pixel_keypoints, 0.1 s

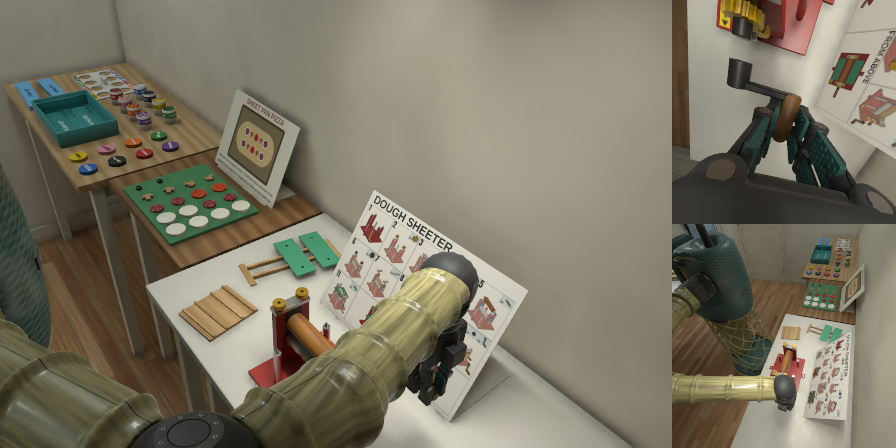R 153 270 915, -4 81 58, 79 -33 51, 20. Base. Camera 913, 3 -82 -58

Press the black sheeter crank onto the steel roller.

R591696522577770526586761514 B500500500
